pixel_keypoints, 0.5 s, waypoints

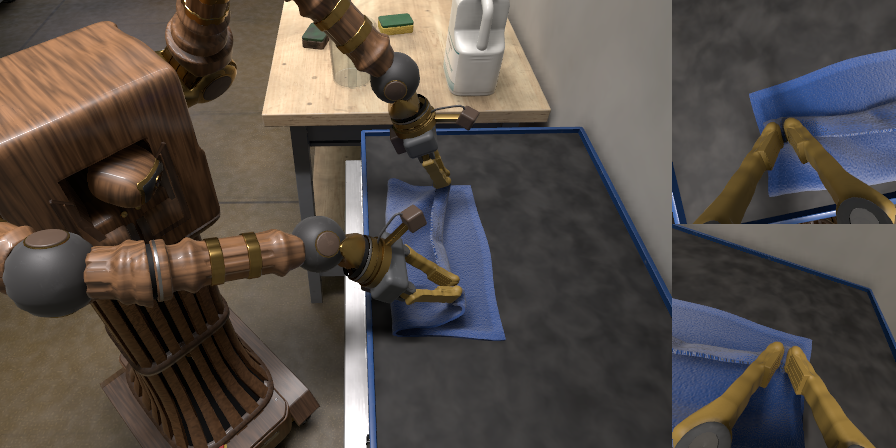R 161 90 713, 88 31 36, 2 73 -68, 3. L 180 -82 862, 45 63 64, -5 73 -68, 3. Camera 1613, -3 -68 -74

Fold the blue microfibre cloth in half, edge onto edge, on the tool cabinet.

R542557499611584497614600502 L578353505603436507602426503
